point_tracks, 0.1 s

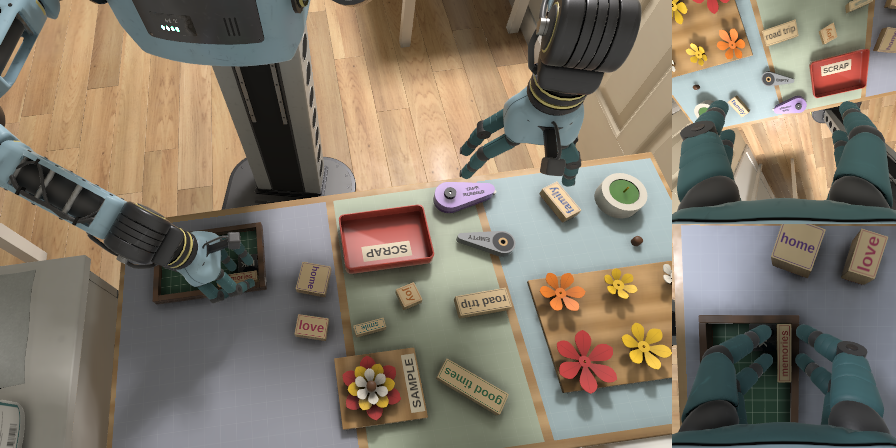R -170 88 837, 46 34 82, 14 88 -45, 25, tips 19 -21 131, 19 21 131, -19 21 131, -19 -21 131. L 244 -82 644, 5 44 90, -99 -9 9, 112, tips 19 66 131, 19 -66 131, -19 -66 131, -19 66 131. Base. Camera 825, -5 -44 -90
0: (189.2, 253.1, 0.739)
1: (237.3, 261.3, 0.847)
2: (238.5, 285.3, 0.827)
3: (0.019, -0.021, 0.131)
4: (0.019, 0.021, 0.131)
5: (-0.019, 0.021, 0.131)
6: (-0.019, -0.021, 0.131)
10: (548.2, 102.7, 0.536)
11: (466.6, 158.4, 0.650)
12: (567.4, 165.7, 0.637)
13: (0.019, 0.066, 0.131)
14: (0.019, -0.066, 0.131)
15: (-0.019, -0.066, 0.131)
16: (-0.019, 0.066, 0.131)
base: (0.000, 0.000, 0.000)

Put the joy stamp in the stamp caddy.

0: (187.9, 251.7, 0.734)
1: (236.4, 259.9, 0.843)
2: (237.6, 284.4, 0.822)
3: (0.019, -0.020, 0.131)
10: (546.6, 104.9, 0.541)
11: (466.0, 160.5, 0.654)
12: (566.0, 167.1, 0.642)
13: (0.019, 0.060, 0.131)
14: (0.019, -0.060, 0.131)
15: (-0.019, -0.060, 0.131)
16: (-0.019, 0.060, 0.131)
